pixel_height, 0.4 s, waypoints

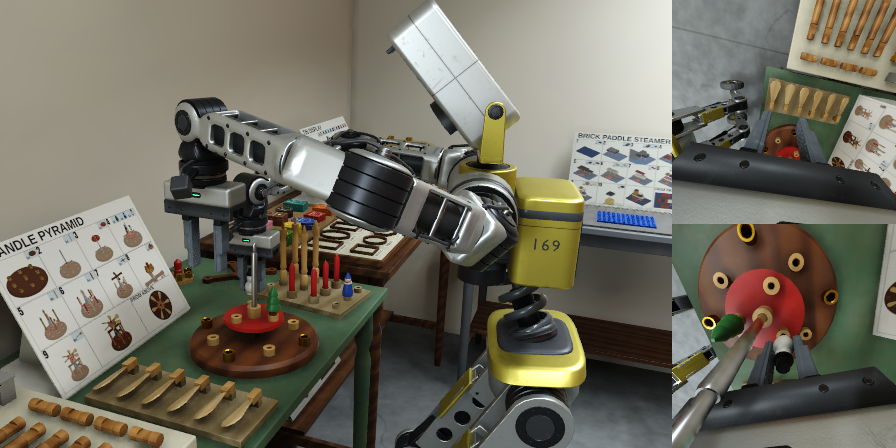R -169 520 1255, -1 100 0, -96 -1 29, 26. L -185 333 895, 0 100 0, -92 0 38, 36. Base. Camera 642, 1 29 96, 100 -2 0

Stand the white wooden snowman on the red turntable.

R251286116501499498490 L207260309500501500500 B500500500
